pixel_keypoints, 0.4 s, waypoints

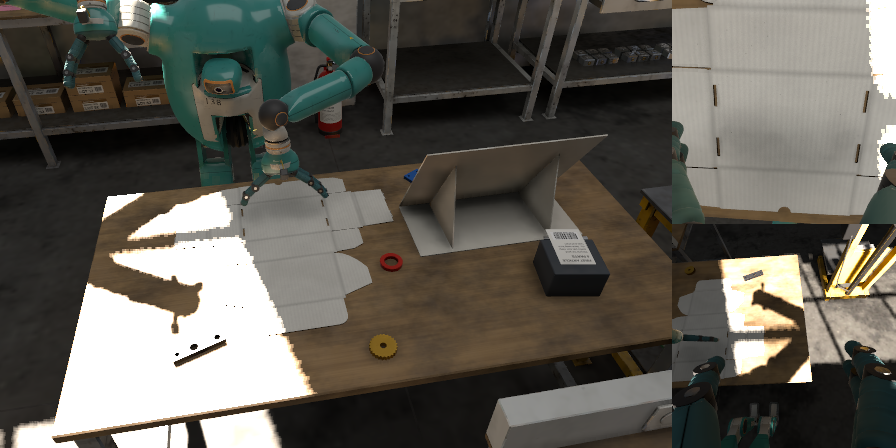R -524 -328 1200, 11 99 11, -99 12 -12, 126, tips 0 -75 146, 12 74 147, -12 74 147. L -129 -57 1355, 5 83 56, -98 14 -11, 126, tips 0 102 126, 12 -102 129, -12 -102 129. Base. Camera 902, 0 -75 -66

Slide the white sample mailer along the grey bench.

R260200500301277500234286500t500500500i500500500m500500500 L443407503420475503477464503t500500500i500500500m500500500 B501500500
